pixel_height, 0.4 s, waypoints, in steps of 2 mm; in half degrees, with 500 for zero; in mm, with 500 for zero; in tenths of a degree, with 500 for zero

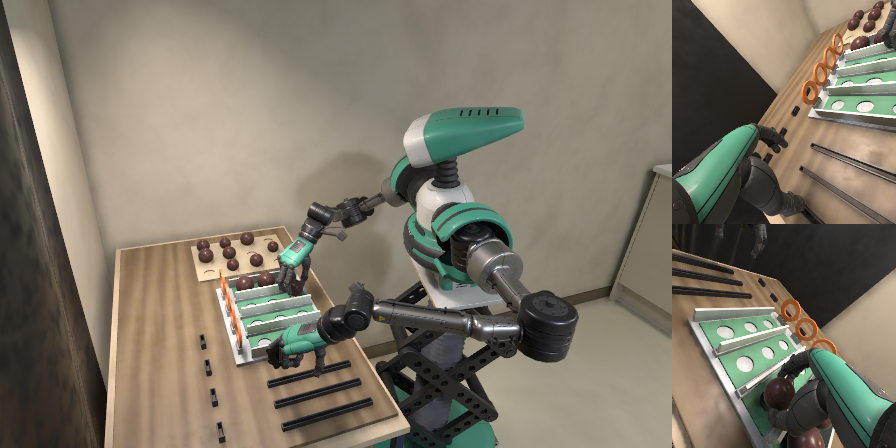R -89 759 1086, -5 100 -7, -66 -8 -74, 42, tips 15 17 124, 24 74 126, 7 75 125, -10 43 56, -22 42 51. L -53 703 717, -10 100 2, 97 10 -22, 71, tips 14 -4 125, 24 -90 126, 7 -89 125, -10 -40 66, -21 -39 59. Base. Camera 1681, 2 45 89, 100 -4 0

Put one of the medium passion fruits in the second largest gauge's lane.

R294289453500500500502t500499500i500501500m500501500r500499500l500499501 L296365489500500500501t500500500i500500500m500500500r500500499l501500499 B500500500
